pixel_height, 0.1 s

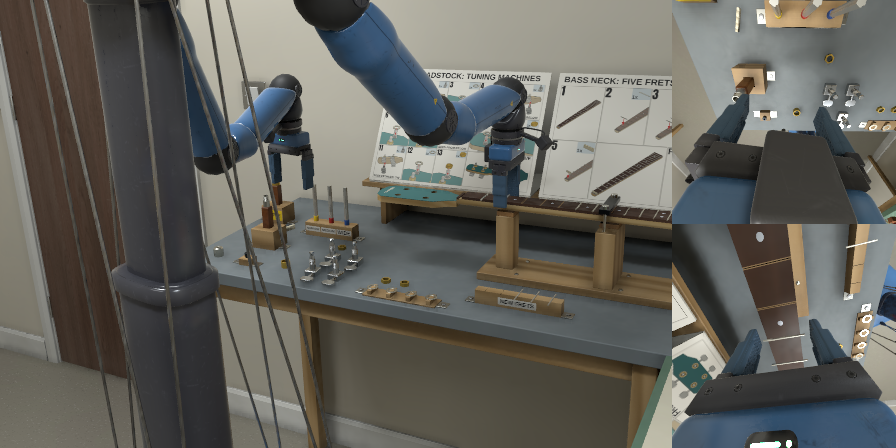R 342 554 1715, 0 100 0, -50 0 -86, 68. L -138 555 1936, 0 100 0, 77 0 -64, 94. Base. Camera 734, -2 33 94, 100 6 0

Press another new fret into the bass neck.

R505195183500500500500 L291180178 B500500500
